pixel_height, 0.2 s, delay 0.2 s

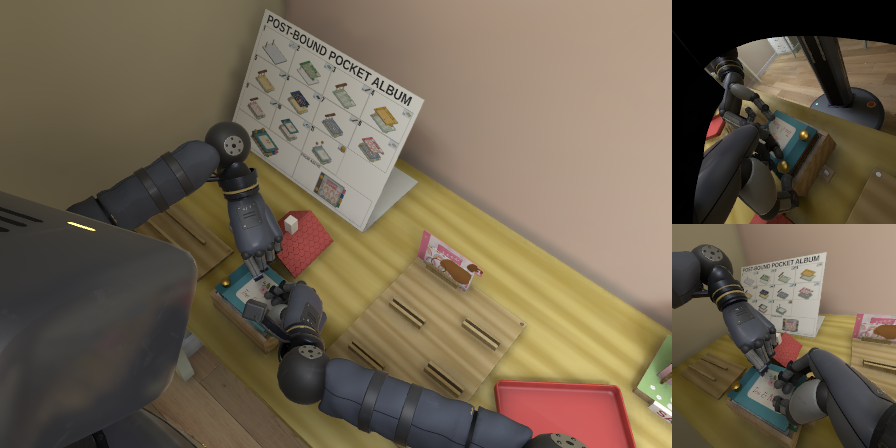R -93 807 435, -59 71 39, 54 -1 84, 8, tips 15 35 124, 23 58 126, 6 58 125, -10 40 66, -21 39 60. L -132 828 524, 0 100 0, -39 0 92, 14, tips 18 -27 106, 17 -67 108, 7 -43 73, -10 -41 63, -21 -39 58. Base. Camera 896, 2 80 60, 100 -2 0

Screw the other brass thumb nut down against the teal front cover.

R269305085499500500501t500500500i500500499m499500500r500500500l500500500 L251263068500441500499t500500500i500500500m500500501r500500502l500500502 B500500500
